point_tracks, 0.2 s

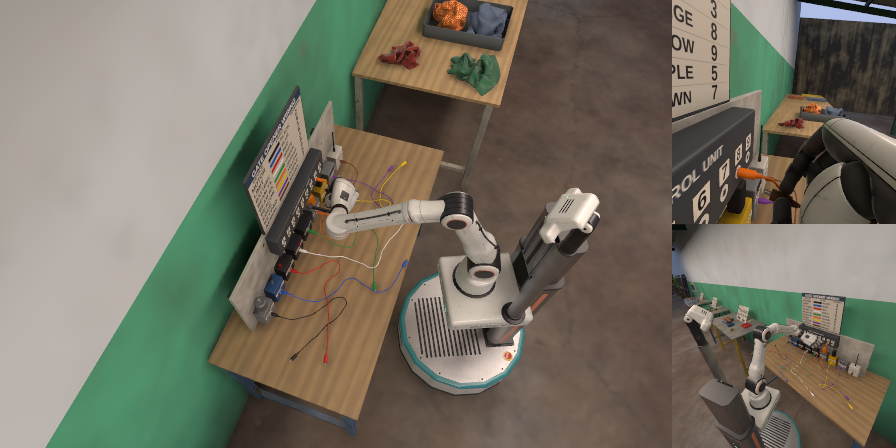R -26 -132 1889, -30 -4 95, 46 -88 11, 0, tips 25 51 154, 26 79 156, 9 64 89, -14 61 79, -31 60 72. Base. Camera 1819, -5 -50 -87
0: (337.8, 189.7, 1.775)
1: (327.5, 192.8, 1.888)
2: (329.8, 188.5, 1.890)
3: (0.025, 0.051, 0.154)
4: (0.026, 0.079, 0.156)
5: (0.009, 0.064, 0.089)
6: (-0.014, 0.061, 0.079)
7: (-0.031, 0.060, 0.072)
base: (0.000, 0.000, 0.000)

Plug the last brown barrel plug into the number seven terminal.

0: (335.3, 189.7, 1.779)
1: (324.8, 192.8, 1.892)
2: (327.1, 188.5, 1.894)
3: (0.026, 0.061, 0.149)
4: (0.028, 0.069, 0.151)
6: (-0.015, 0.060, 0.079)
7: (-0.031, 0.059, 0.072)
